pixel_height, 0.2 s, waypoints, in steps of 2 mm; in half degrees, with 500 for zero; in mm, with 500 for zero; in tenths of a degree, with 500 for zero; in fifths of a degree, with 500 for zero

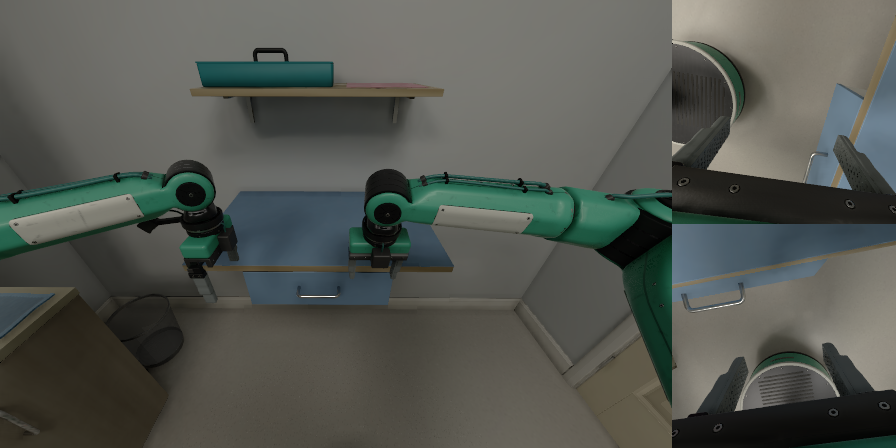R 81 377 377, 0 98 18, 100 0 0, 80. L -244 372 365, 0 100 -1, 1 1 100, 110. Base. Head 0 33. Camera 1284, 0 55 83, 100 0 0

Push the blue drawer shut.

done
